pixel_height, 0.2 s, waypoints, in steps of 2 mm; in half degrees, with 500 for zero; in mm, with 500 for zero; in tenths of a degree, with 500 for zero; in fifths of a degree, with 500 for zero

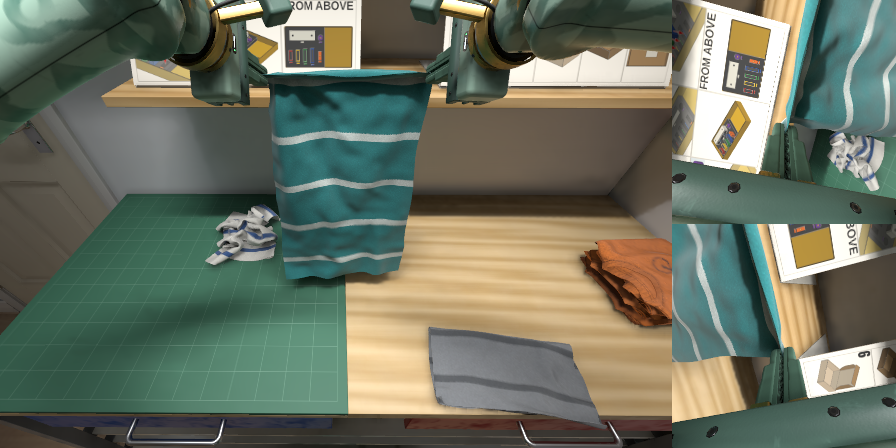R 143 119 443, -16 50 85, 1 -86 51, 2. L -112 123 445, 19 51 84, -1 85 -52, 2. Base. Head 0 43. Camera 1368, 0 68 73, 100 0 0

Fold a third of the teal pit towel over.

R430070621499500500501 L261072620499500500501 B500500500 E500500
